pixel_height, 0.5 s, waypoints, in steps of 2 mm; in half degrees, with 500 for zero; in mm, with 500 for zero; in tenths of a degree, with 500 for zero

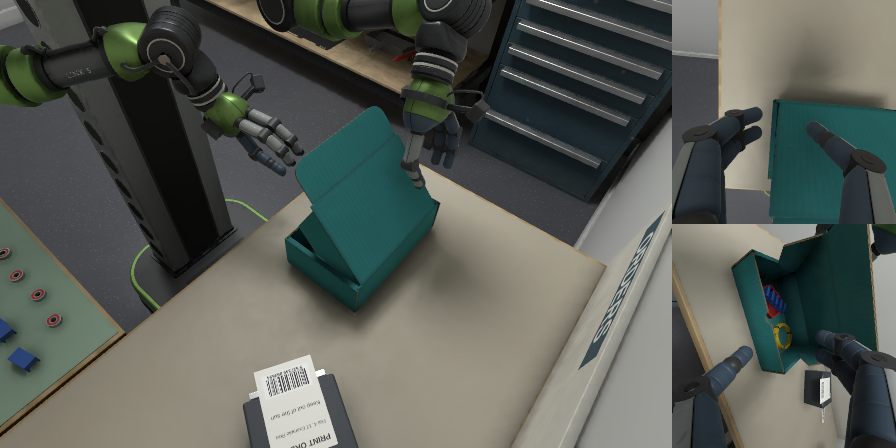R -76 486 518, 77 51 -38, 32 -83 -46, 69, tips 0 -44 145, 12 43 146, -12 42 147. L 162 476 495, 20 97 -16, -65 1 -76, 48, tips 0 33 145, 12 -32 147, -12 -32 147. Base. Camera 1447, 1 78 62, 100 -2 0

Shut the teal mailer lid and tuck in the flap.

R285150485481491520501t500500500i500500500m500500500 L398198467512499507501t500500500i500500500m500500500 B500500500
